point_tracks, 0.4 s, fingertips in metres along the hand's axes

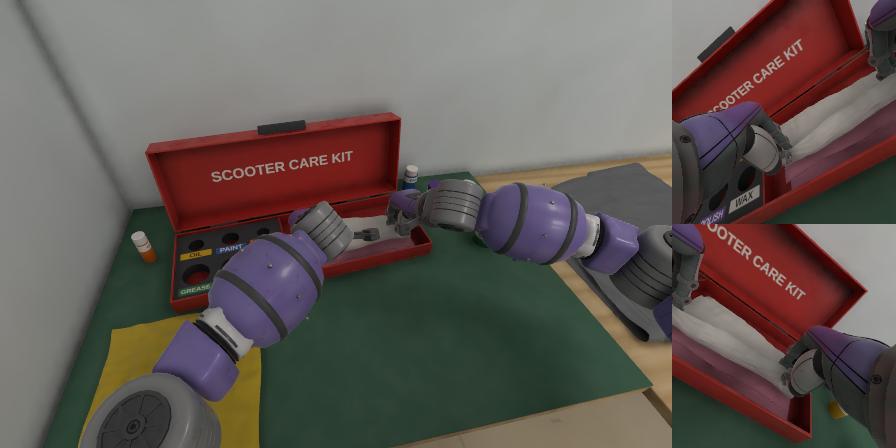R 132 13 733, -5 61 79, -29 -77 57, 0, tips 10 49 119, 22 54 124, 6 60 128, -13 55 122. L -46 49 693, -5 61 79, 29 76 -58, 0, tips 15 -41 122, 21 -53 126, 4 -53 123, -13 -53 122. Base. Camera 550, 0 -73 -68
0: (407.5, 191.6, 0.638)
1: (397.0, 232.5, 0.727)
2: (393.4, 225.4, 0.738)
3 thumb: (0.010, 0.049, 0.119)
4 index: (0.022, 0.054, 0.124)
5 middle: (0.006, 0.060, 0.128)
6 ring: (-0.013, 0.055, 0.122)
10: (312.8, 209.1, 0.599)
11: (313.9, 250.6, 0.687)
12: (311.5, 242.8, 0.699)
13 thumb: (0.015, -0.041, 0.122)
14 index: (0.021, -0.053, 0.126)
15 middle: (0.004, -0.053, 0.123)
16 ring: (-0.013, -0.053, 0.122)
base: (0.000, 0.000, 0.000)

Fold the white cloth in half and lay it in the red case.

0: (407.6, 191.5, 0.638)
1: (400.1, 238.3, 0.718)
2: (390.7, 219.8, 0.748)
3 thumb: (0.016, 0.023, 0.124)
4 index: (0.021, 0.070, 0.125)
5 middle: (0.004, 0.069, 0.125)
6 ring: (-0.012, 0.070, 0.122)
10: (312.7, 209.1, 0.599)
11: (315.8, 256.9, 0.678)
12: (309.5, 236.9, 0.708)
13 thumb: (0.015, -0.024, 0.125)
14 index: (0.021, -0.069, 0.125)
15 middle: (0.004, -0.070, 0.125)
16 ring: (-0.012, -0.070, 0.122)
